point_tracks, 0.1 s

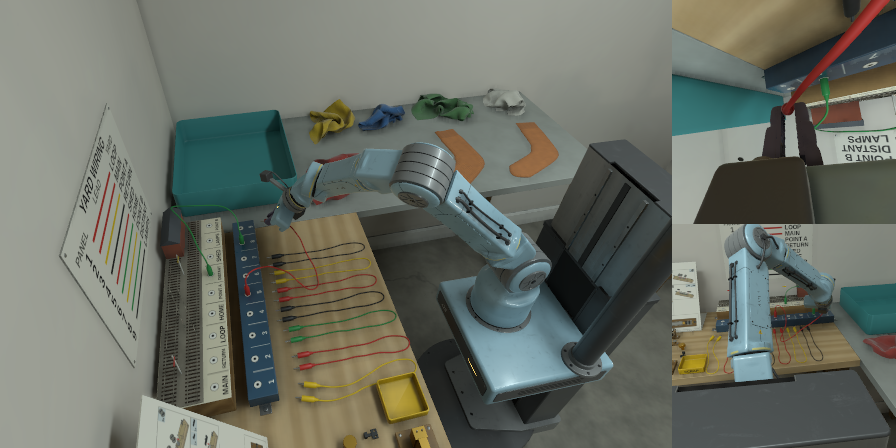R -173 -19 1143, -68 42 59, -18 69 -70, 11. Base. Camera 865, 0 -72 -69
0: (298.7, 195.1, 1.071)
1: (272.0, 211.9, 1.154)
2: (268.7, 219.9, 1.132)
base: (0.000, 0.000, 0.000)

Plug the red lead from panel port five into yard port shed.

0: (293.9, 186.8, 1.055)
1: (269.9, 208.5, 1.137)
2: (268.2, 213.9, 1.123)
